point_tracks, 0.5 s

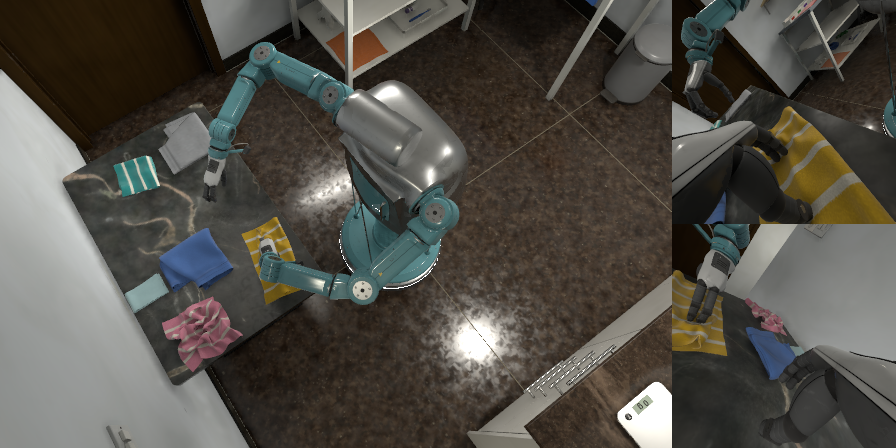R -405 -114 1736, -5 51 86, -40 77 -49, 55, tips 15 12 124, 21 82 126, 4 82 125. L -217 112 1731, 2 36 93, 42 84 -34, 69, tips 15 -4 124, 21 -89 126, 4 -89 125. Base. Camera 2409, -3 -37 -93
0: (212.2, 169.1, 1.634)
1: (223.2, 182.1, 1.755)
2: (211.9, 198.3, 1.718)
3: (0.015, 0.012, 0.124)
4: (0.021, 0.082, 0.126)
5: (0.004, 0.082, 0.125)
10: (266.7, 244.3, 1.620)
11: (276.7, 267.0, 1.716)
12: (267.0, 244.5, 1.747)
13: (0.015, -0.004, 0.124)
14: (0.021, -0.089, 0.126)
15: (0.004, -0.089, 0.125)
base: (0.000, 0.000, 0.000)

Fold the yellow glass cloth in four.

0: (212.0, 169.1, 1.634)
1: (223.1, 182.1, 1.755)
2: (211.8, 198.3, 1.718)
3: (0.015, 0.011, 0.124)
5: (0.004, 0.083, 0.126)
10: (266.9, 244.8, 1.625)
11: (276.4, 265.9, 1.723)
12: (268.2, 246.9, 1.750)
13: (0.015, -0.013, 0.124)
14: (0.021, -0.083, 0.125)
15: (0.004, -0.083, 0.125)
